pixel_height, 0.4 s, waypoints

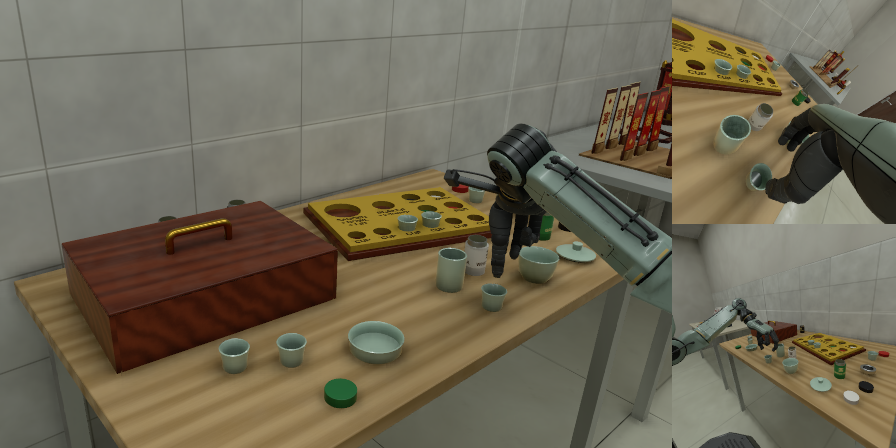R 313 457 932, 2 100 3, 47 -3 88, 60, tips 19 16 149, 31 95 150, 8 95 150, -13 48 80. Base. Camera 555, 1 40 92, 100 -3 0

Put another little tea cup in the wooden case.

R497278061499506501499t500500500i500499500m500499500r500500500
